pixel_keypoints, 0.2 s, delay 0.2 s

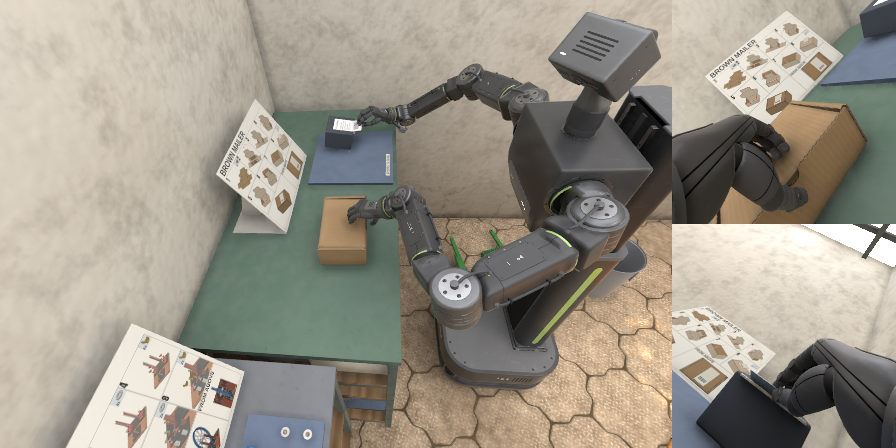R 101 -404 1346, -84 50 23, -49 -49 -72, 0, tips 13 36 103, 17 44 105, 3 45 106, -11 43 102, -24 40 92. L 85 -15 1018, -9 51 85, 90 40 -14, 44, tips 13 -11 104, 18 -68 105, 4 -67 105, -10 -68 102, -23 -70 92. Base. Camera 844, -10 -66 -75

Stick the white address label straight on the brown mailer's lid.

R567313476541342476539333469t505532479i498475485m502487493r502493496l500500500 L534457500538499499516484501t500500500i500500500m500498501r500500500l500501500 B500500499
